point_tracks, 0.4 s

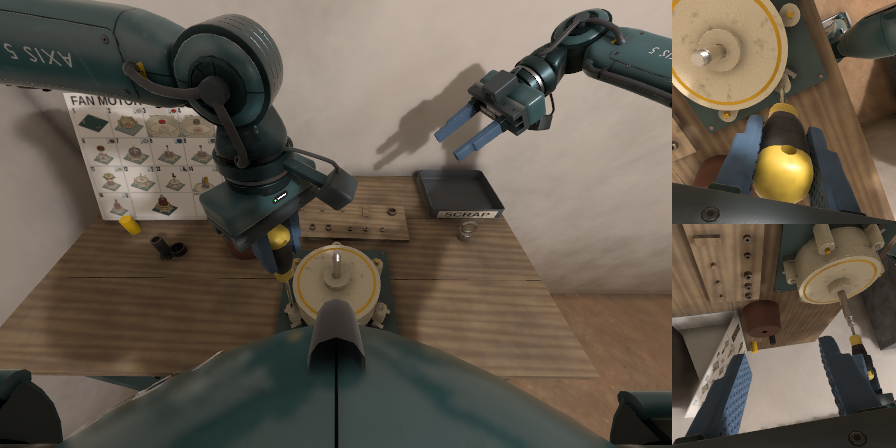R 205 -144 441, -72 59 36, 26 72 -65, 52. L -72 38 327, 0 70 71, -63 56 -54, 31. Base. Head 0 49. Camera 491, 0 -66 -75
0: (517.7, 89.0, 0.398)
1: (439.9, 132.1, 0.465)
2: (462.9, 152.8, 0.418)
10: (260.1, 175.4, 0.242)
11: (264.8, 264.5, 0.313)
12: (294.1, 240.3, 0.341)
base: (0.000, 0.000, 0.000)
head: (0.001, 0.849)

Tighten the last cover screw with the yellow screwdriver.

0: (517.4, 89.2, 0.399)
1: (439.8, 132.2, 0.466)
2: (462.7, 152.9, 0.419)
10: (262.6, 180.2, 0.242)
11: (272.1, 254.8, 0.327)
12: (287.3, 256.3, 0.326)
